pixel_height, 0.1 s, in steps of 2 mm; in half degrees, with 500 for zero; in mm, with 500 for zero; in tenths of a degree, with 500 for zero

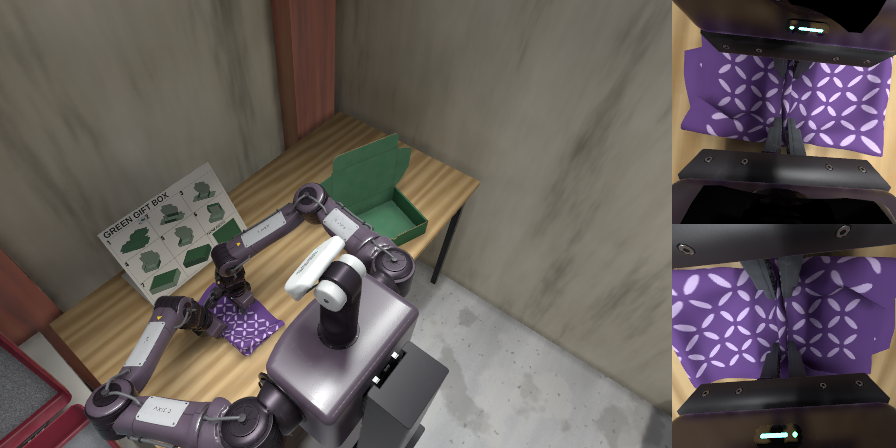R -290 1278 696, -1 100 0, -79 0 62, 10. L -342 1274 632, 23 93 30, 79 0 -61, 7. Base. Camera 2073, 1 77 64, 100 -1 0

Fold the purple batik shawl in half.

R241308398500500500496 L221326398500500499498 B500500500
